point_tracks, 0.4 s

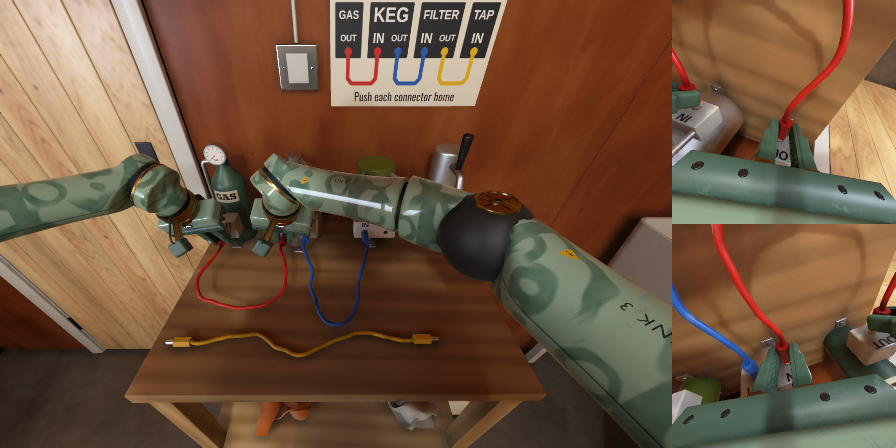R -119 32 590, -16 46 87, -98 -14 -11, 16. L -262 33 591, 17 46 87, -98 15 11, 16. Base. Head 0 38. Camera 472, 0 -79 -61
0: (281.5, 210.4, 0.486)
1: (290.5, 238.1, 0.592)
2: (274.4, 236.1, 0.588)
10: (184.2, 210.9, 0.487)
11: (212.4, 238.7, 0.593)
12: (227.3, 236.4, 0.589)
base: (0.000, 0.000, 0.000)
head: (0.000, 0.662)

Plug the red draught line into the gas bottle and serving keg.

0: (282.2, 208.9, 0.491)
1: (287.4, 235.9, 0.597)
2: (278.5, 234.8, 0.595)
10: (185.6, 209.2, 0.491)
11: (216.7, 236.1, 0.597)
12: (224.9, 234.8, 0.595)
